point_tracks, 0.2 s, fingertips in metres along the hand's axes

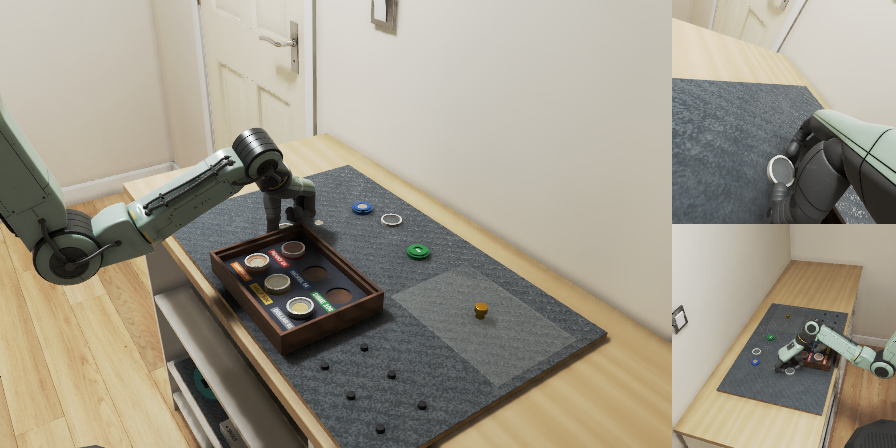R -103 13 1231, -1 85 52, 43 -47 77, 27, tips 22 24 129, 22 88 130, 8 53 90, -14 49 80. Base. Camera 674, 1 -85 -52
0: (283.9, 178.1, 1.168)
1: (280.1, 234.7, 1.213)
2: (291.2, 223.9, 1.250)
3 thumb: (0.022, 0.024, 0.129)
4 index: (0.022, 0.088, 0.130)
5 middle: (0.008, 0.053, 0.090)
6 ring: (-0.014, 0.049, 0.080)
base: (0.000, 0.000, 0.000)

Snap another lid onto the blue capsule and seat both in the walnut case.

0: (283.8, 179.1, 1.169)
1: (281.0, 234.8, 1.217)
2: (290.5, 225.5, 1.248)
3 thumb: (0.023, 0.029, 0.129)
4 index: (0.023, 0.084, 0.130)
5 middle: (0.008, 0.053, 0.089)
6 ring: (-0.014, 0.049, 0.079)
